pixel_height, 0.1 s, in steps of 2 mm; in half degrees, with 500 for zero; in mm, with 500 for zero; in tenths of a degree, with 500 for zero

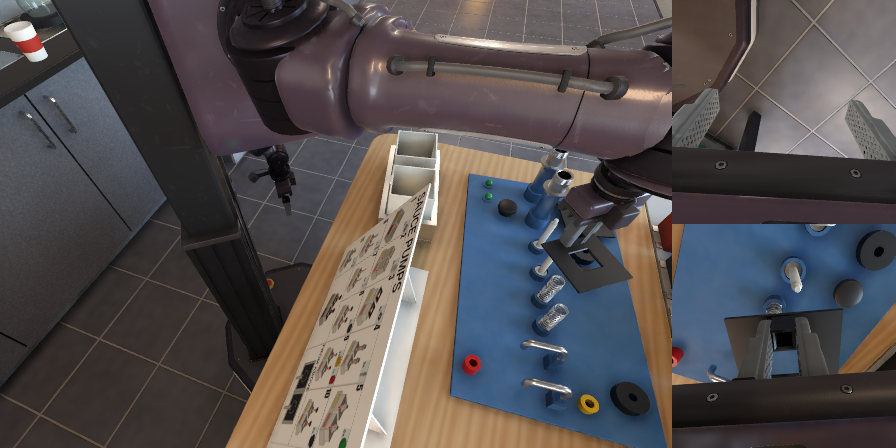R 404 524 377, 1 100 0, 96 -1 26, 18. L -206 934 854, 0 100 0, -27 0 96, 110. Base. Camera 1478, -2 78 62, 100 3 0

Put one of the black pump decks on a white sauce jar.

R539221478500478501482 L285199272 B500500500
